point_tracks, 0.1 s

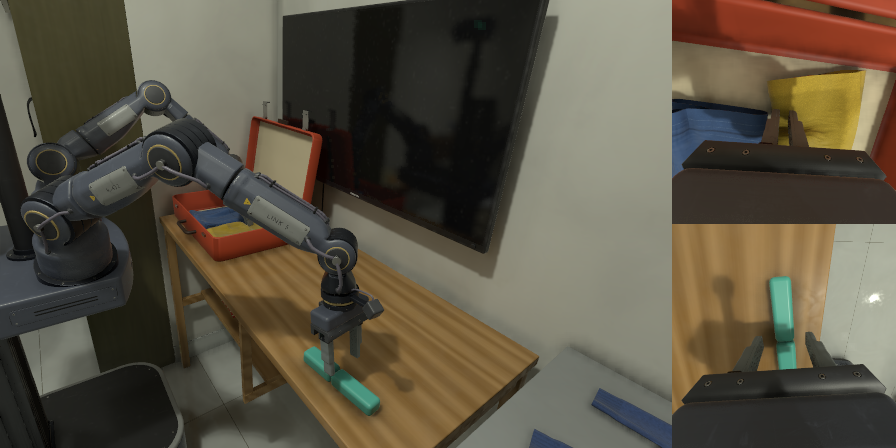R 13 260 712, 4 96 29, -71 23 -66, 61. L -329 -8 1391, 16 88 44, 62 26 -74, 12. Base. Camera 581, 6 -92 -39
0: (339.4, 302.2, 0.677)
1: (355.7, 348.3, 0.738)
2: (326.4, 368.0, 0.685)
10: (239.2, 191.6, 1.338)
11: (249.8, 221.9, 1.379)
12: (246.0, 219.8, 1.403)
base: (0.000, 0.000, 0.000)

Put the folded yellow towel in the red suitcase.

0: (339.5, 302.2, 0.677)
1: (355.7, 348.2, 0.739)
2: (326.5, 368.0, 0.685)
10: (239.7, 191.7, 1.340)
11: (250.2, 222.0, 1.381)
12: (246.4, 219.9, 1.405)
